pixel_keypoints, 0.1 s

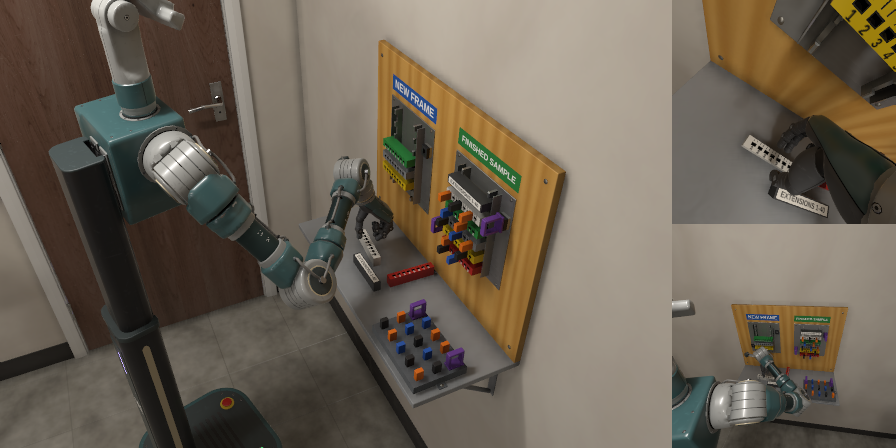R 89 27 1602, -22 81 54, 93 1 37, 34, tips 15 22 125, 23 71 126, 7 71 125, -10 40 66, -21 39 59. Base. Camera 1974, -3 -79 -62

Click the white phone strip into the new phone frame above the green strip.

R544459501525515502540515500t500500500i500500500r500500500l500500500 B500500500
